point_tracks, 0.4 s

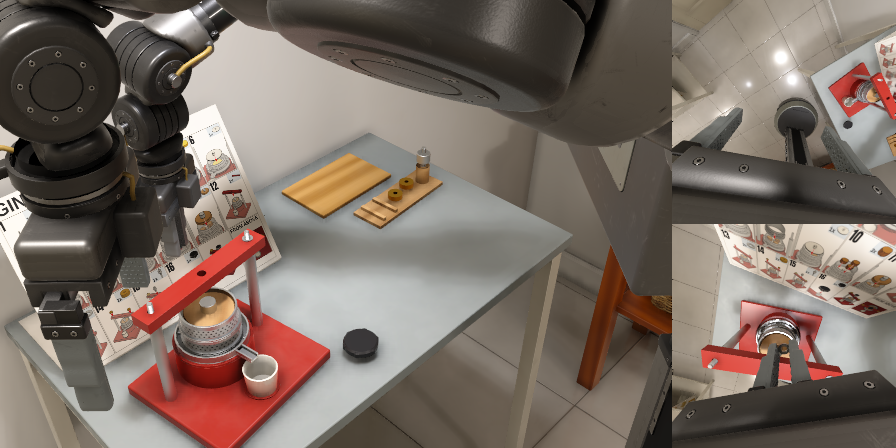R -229 27 1097, 3 79 61, 22 -60 77, 15. L -158 75 550, 3 79 61, 1 -61 79, 110. Base. Camera 909, -2 -79 -61
0: (161.1, 171.9, 1.023)
1: (170.3, 249.5, 1.083)
2: (179.7, 234.3, 1.110)
10: (76.3, 190.0, 0.477)
11: (134.6, 267.6, 0.602)
12: (91.2, 398.6, 0.499)
base: (0.000, 0.000, 0.000)

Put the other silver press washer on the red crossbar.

0: (133.1, 202.2, 0.938)
1: (146.0, 283.2, 1.000)
2: (153.3, 268.1, 1.024)
10: (76.5, 190.1, 0.477)
11: (134.7, 267.5, 0.602)
12: (91.4, 398.7, 0.499)
